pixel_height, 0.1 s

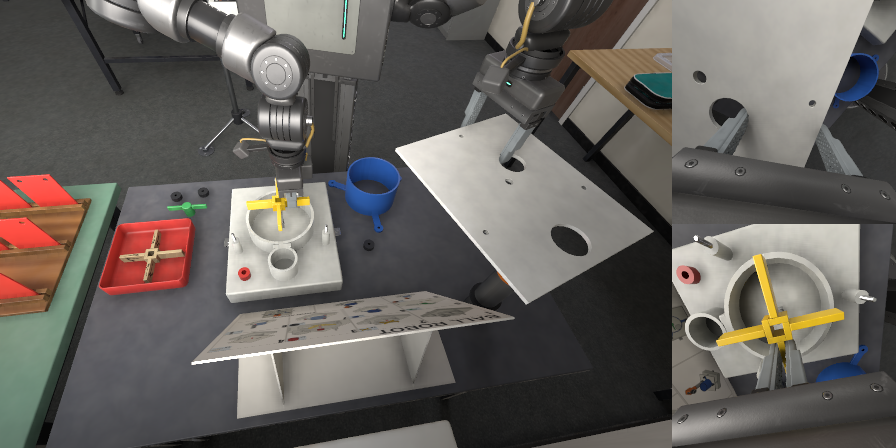R -71 522 435, 0 100 0, -15 0 99, 7. L 275 331 427, 0 100 1, -45 0 89, 82. Base. Camera 667, 4 81 58, 100 -5 0

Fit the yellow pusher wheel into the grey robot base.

R291201140500500500493 L485137338498500500490 B500500500
